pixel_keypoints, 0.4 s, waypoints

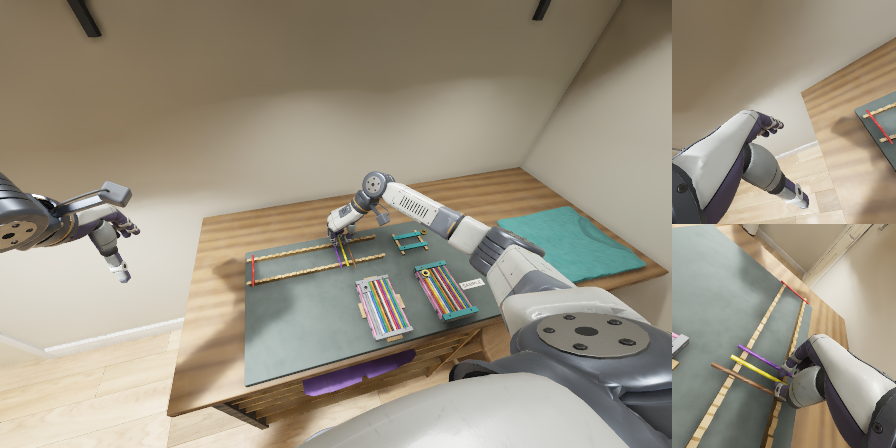R 15 59 762, 0 70 71, -98 13 -13, 1, tips 15 35 124, 16 59 125, 7 44 74, -10 40 66, -22 39 60. L -391 52 457, 0 70 71, 42 65 -64, 96, tips 15 12 123, 21 -106 124, 4 -106 125, -13 -107 122, -28 -104 102. Base. Camera 1431, 0 -70 -71

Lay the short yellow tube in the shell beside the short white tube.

R504488509506529507503529509t500500500i499500500m500500500r500500500l500500500 L245467501 B500500500
